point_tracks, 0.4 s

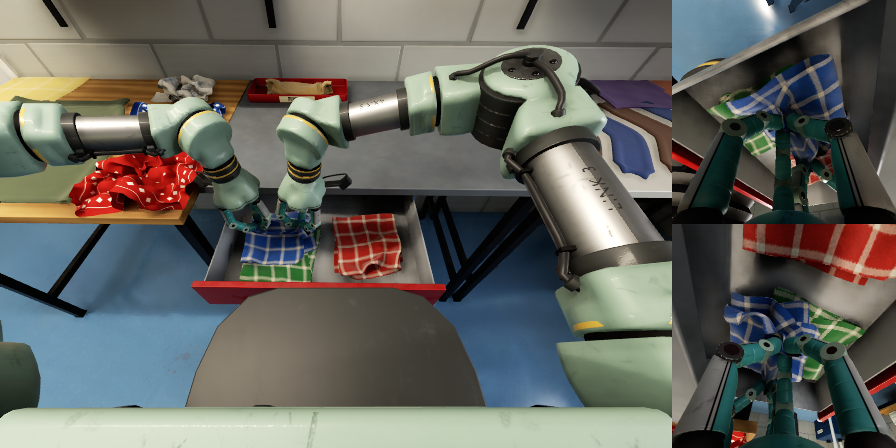R -83 -3 576, -16 61 78, -22 75 -63, 3, tips 0 -11 144, 8 3 142, -8 5 142. L -182 0 579, 15 63 76, -12 -75 64, 4, tips 0 11 143, 8 -4 142, -8 -6 142. Base. Head 0 52. Camera 1202, 0 -62 -79
0: (302.0, 183.6, 0.483)
1: (300.5, 217.9, 0.584)
2: (297.4, 225.3, 0.569)
3: (0.000, -0.011, 0.144)
4: (0.008, 0.003, 0.142)
5: (-0.008, 0.005, 0.142)
10: (232.4, 184.2, 0.487)
11: (256.7, 219.1, 0.586)
12: (255.9, 226.9, 0.571)
13: (0.000, 0.011, 0.143)
14: (0.008, -0.004, 0.142)
15: (-0.008, -0.006, 0.142)
base: (0.000, 0.000, 0.000)
head: (-0.001, 0.902)

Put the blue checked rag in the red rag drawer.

0: (301.5, 187.8, 0.486)
1: (301.0, 219.3, 0.591)
2: (296.0, 231.4, 0.567)
3: (0.000, 0.010, 0.130)
4: (-0.018, -0.010, 0.122)
5: (0.017, -0.009, 0.122)
10: (232.0, 188.5, 0.490)
11: (256.4, 221.1, 0.592)
12: (255.1, 232.6, 0.569)
13: (0.000, -0.009, 0.131)
14: (-0.017, 0.009, 0.122)
15: (0.016, 0.009, 0.122)
head: (0.000, 0.900)
